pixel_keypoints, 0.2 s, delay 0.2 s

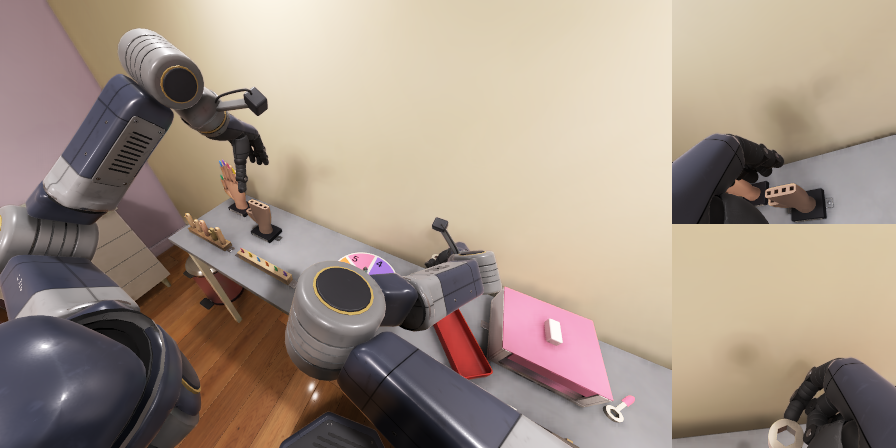R 281 101 634, -28 34 90, 83 -38 40, 13, tips 18 27 107, 17 66 108, 7 44 65, -10 42 58, -22 41 53. L -185 -116 503, 0 73 68, -14 68 -72, 96, tips 15 12 123, 21 -106 124, 4 -106 125, -13 -107 122, -28 -104 102. Base. Camera 655, 0 -73 -68

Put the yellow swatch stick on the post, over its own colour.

R632536499595555504600550495t500503498i501494497m500500500r500500499l500500500 L401337497406443498427404498 B512539516
